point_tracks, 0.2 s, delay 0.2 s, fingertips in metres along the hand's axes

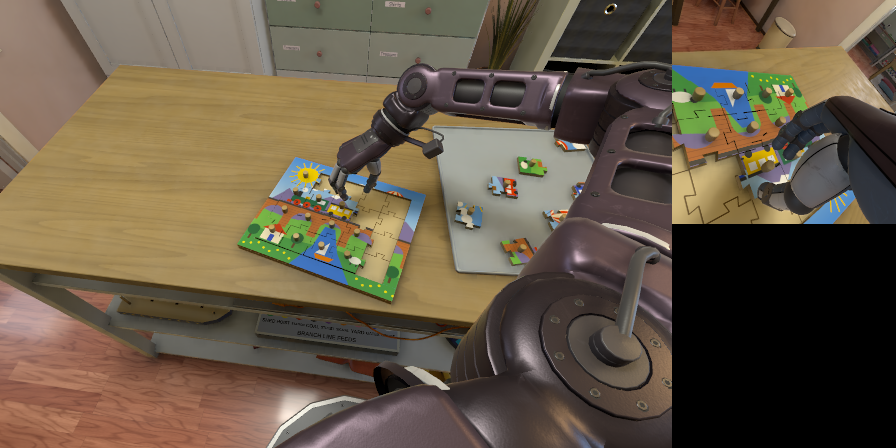R 36 -61 603, -2 61 79, -97 19 -17, 30, tips 12 18 104, 20 61 105, 5 60 105, -8 34 55, -18 33 50. Base. Head -34 55. Camera 531, 0 -57 -82
0: (359.6, 135.5, 0.508)
1: (367.7, 187.0, 0.607)
2: (341.4, 191.8, 0.599)
3 thumb: (0.012, 0.018, 0.104)
4 index: (0.020, 0.061, 0.105)
5 middle: (0.005, 0.060, 0.105)
6 ring: (-0.008, 0.034, 0.055)
7 little: (-0.018, 0.033, 0.050)
base: (0.000, 0.000, 0.000)
head: (-0.602, 0.958)

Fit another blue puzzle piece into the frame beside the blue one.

0: (387.4, 133.4, 0.500)
1: (391.4, 188.6, 0.595)
2: (363.6, 186.6, 0.596)
3 thumb: (0.012, 0.017, 0.104)
5 middle: (0.005, 0.061, 0.105)
6 ring: (-0.008, 0.033, 0.055)
7 little: (-0.017, 0.033, 0.049)
